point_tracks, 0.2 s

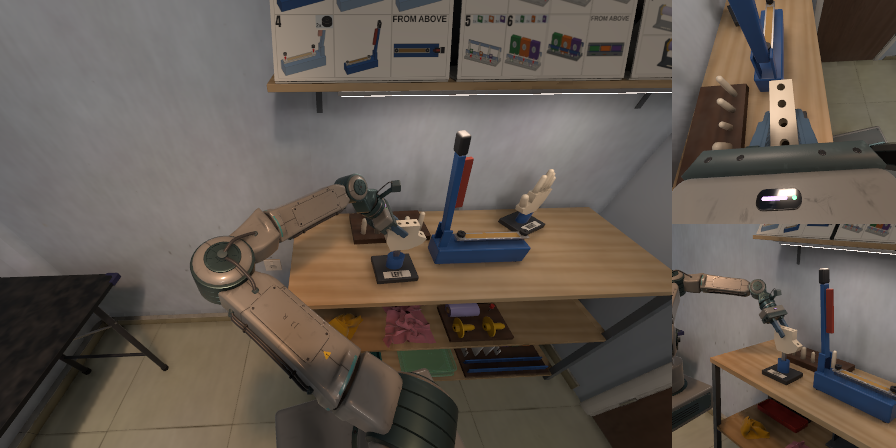R 197 16 761, 72 47 51, 10 66 -75, 30. Base. Camera 704, 0 -75 -66
0: (375.0, 208.3, 0.700)
1: (398.0, 222.8, 0.780)
2: (402.9, 234.0, 0.742)
base: (0.000, 0.000, 0.000)

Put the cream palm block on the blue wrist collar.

0: (374.7, 209.8, 0.702)
1: (399.1, 227.3, 0.771)
2: (401.0, 231.8, 0.756)
